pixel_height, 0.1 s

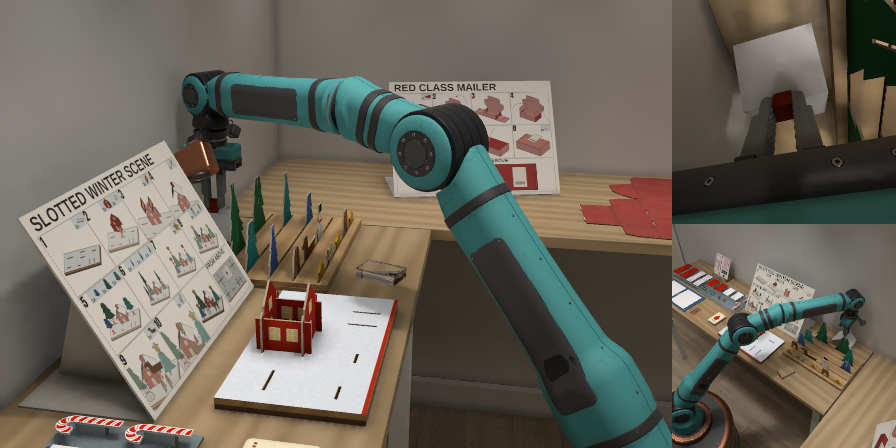R -251 461 1454, 0 100 0, 98 0 -19, 17. Base. Camera 548, 0 33 94, 100 0 0

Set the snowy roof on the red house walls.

R212169154500500500494 B500500500
